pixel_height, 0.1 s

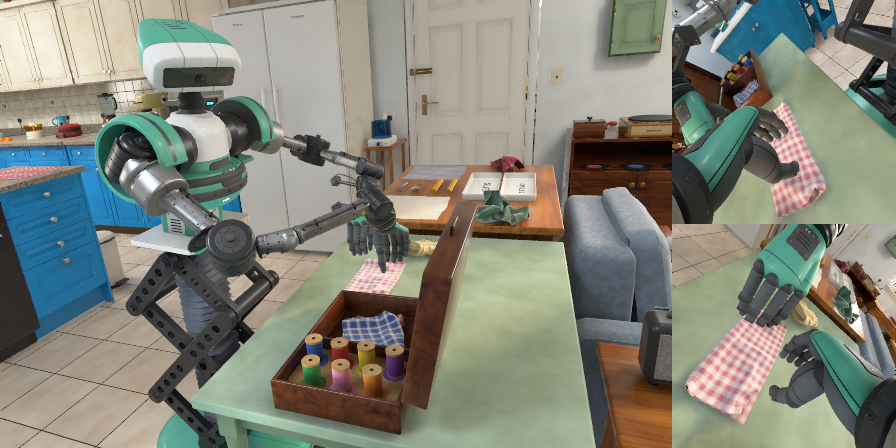R 88 486 1105, 0 100 0, 35 0 94, 47, tips 15 16 124, 21 78 126, 4 78 125, -13 78 122, -28 81 109. L 25 483 1224, 2 100 -1, 35 0 94, 47, tips 15 -16 124, 21 -78 126, 4 -78 125, -13 -79 121, -28 -81 109. Base. Camera 564, -3 32 95, 100 9 0

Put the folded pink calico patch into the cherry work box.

R388262068500500500499t500500500i500500500m500499500r500500500l500500500 L357252070500500500501t500500500i500500500m500500500r500499500l500499500 B500500500
